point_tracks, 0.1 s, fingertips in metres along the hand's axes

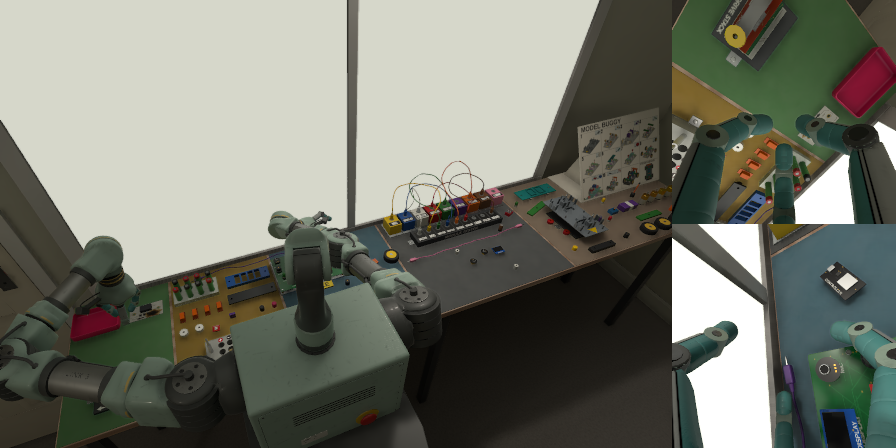R -39 36 1499, 59 14 79, -20 98 -2, 96, tips 0 -56 147, 49 28 146, -48 28 146. L -580 244 1089, -15 73 66, -99 -10 -11, 26, tips 0 21 147, 18 -10 146, -18 -10 147. Base. Camera 1099, -2 -74 -67
0: (303.7, 228.6, 1.404)
1: (327.6, 217.5, 1.500)
2: (321.6, 247.7, 1.498)
3 thumb: (0.000, -0.056, 0.147)
4 index: (0.049, 0.028, 0.146)
5 middle: (-0.048, 0.028, 0.146)
10: (113.4, 284.8, 1.009)
11: (114.1, 311.7, 1.087)
12: (131.8, 313.0, 1.092)
13 thumb: (0.000, 0.021, 0.147)
14 index: (0.018, -0.010, 0.146)
15 middle: (-0.018, -0.010, 0.147)
base: (0.000, 0.000, 0.000)

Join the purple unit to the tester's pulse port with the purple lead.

0: (306.3, 229.5, 1.418)
1: (329.8, 218.4, 1.514)
2: (323.8, 248.3, 1.512)
4 index: (0.049, 0.028, 0.147)
5 middle: (-0.049, 0.028, 0.146)
10: (113.5, 284.7, 1.009)
11: (114.1, 311.7, 1.087)
12: (131.9, 313.0, 1.092)
